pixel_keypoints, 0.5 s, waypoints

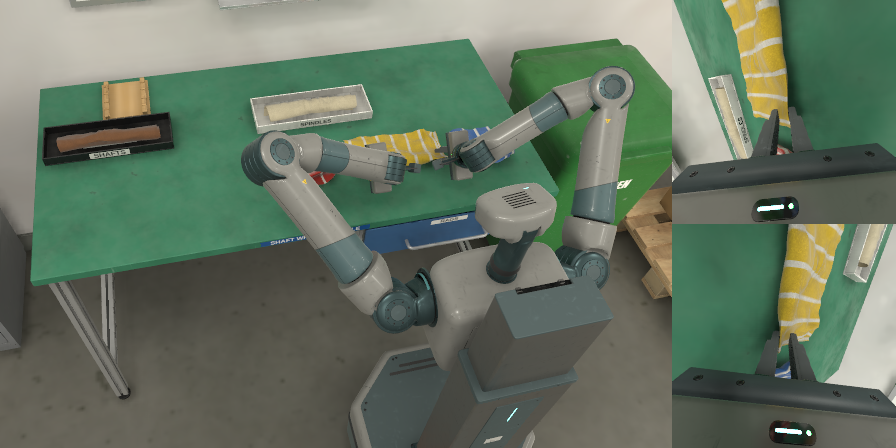R 304 -200 1812, -19 -10 98, -14 -98 -13, 18. L 83 -161 1769, -19 -10 98, 14 98 13, 18. Base. Camera 2195, 5 -60 -80

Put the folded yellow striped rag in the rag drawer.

R622387482607406483605387486 L541405482532424482529405485 B500500500
